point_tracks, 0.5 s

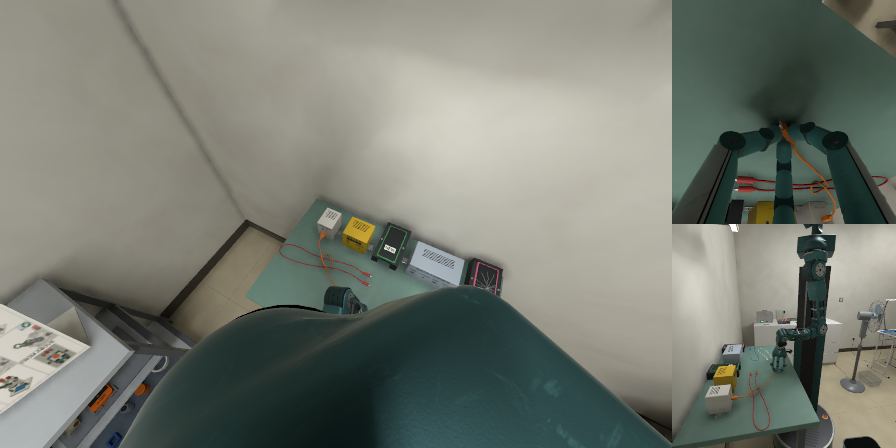R 40 314 793, -11 33 94, -81 -57 10, 9, tips 0 -11 152, 12 7 153, -11 6 151. Base. Head -38 57. Camera 858, 0 -54 -84
0: (352.6, 313.2, 0.681)
1: (349.6, 314.2, 0.792)
2: (342.9, 309.2, 0.795)
3: (0.000, -0.011, 0.152)
4: (0.012, 0.007, 0.153)
5: (-0.011, 0.006, 0.151)
base: (0.000, 0.000, 0.000)
head: (-0.662, 0.995)

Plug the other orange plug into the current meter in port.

0: (368.2, 300.7, 0.697)
1: (359.2, 304.2, 0.805)
2: (353.9, 303.5, 0.802)
3: (0.000, -0.008, 0.150)
4: (0.006, 0.001, 0.149)
5: (-0.008, 0.005, 0.150)
